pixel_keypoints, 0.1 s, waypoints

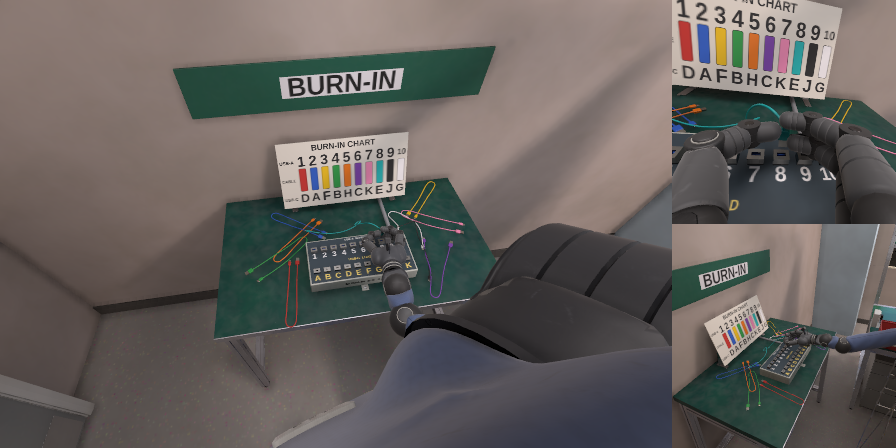R 161 27 1078, -4 -57 82, 99 -11 -2, 2, tips 0 -15 160, 15 4 160, -15 15 161. Base. Head -35 50. Camera 952, 0 -64 -77

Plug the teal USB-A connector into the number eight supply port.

R550543500542509500545509500t500508495i500495497m500492496 B500500500 E501500
